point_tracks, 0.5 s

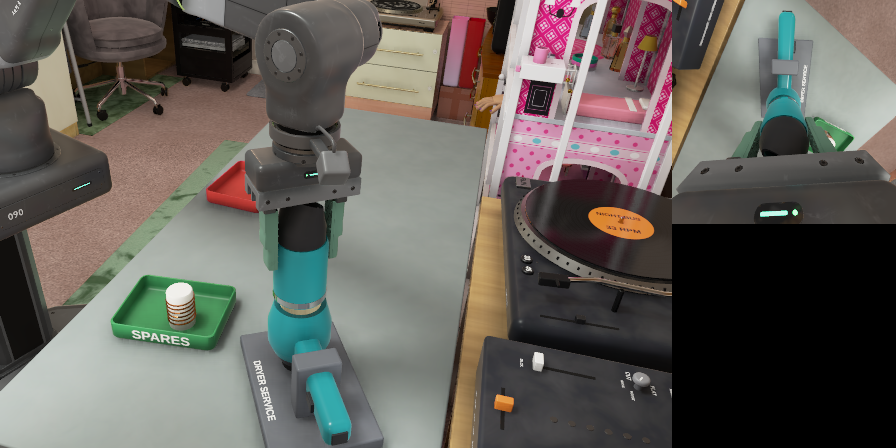R -39 30 664, -6 85 53, -91 17 -38, 59. Camera 1356, 5 -85 -52
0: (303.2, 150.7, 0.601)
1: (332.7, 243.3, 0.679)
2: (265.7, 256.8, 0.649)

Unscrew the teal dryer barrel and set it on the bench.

0: (305.4, 108.1, 0.576)
1: (333.2, 209.8, 0.653)
2: (269.1, 221.2, 0.625)
